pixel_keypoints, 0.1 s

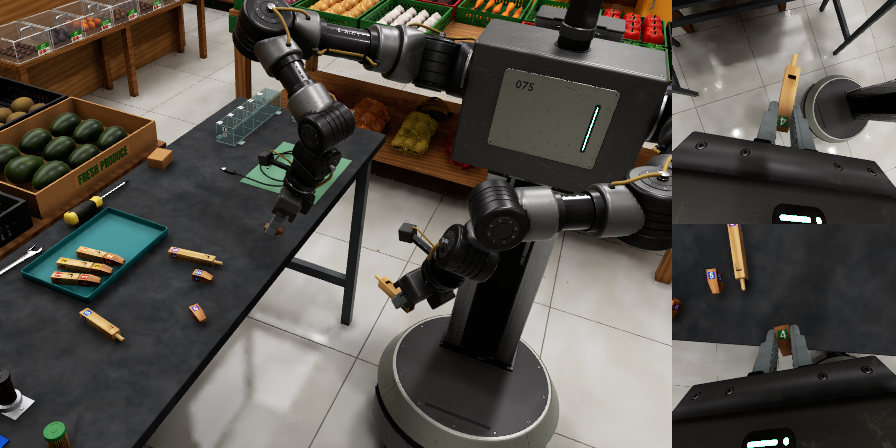R -135 6 1272, -47 67 57, 14 -58 80, 18. L 122 134 1067, -36 43 83, 80 -31 51, 17. Camera 843, 7 -80 -59

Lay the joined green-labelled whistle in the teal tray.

R475443493450516486448507474 L600573500570607496562612504
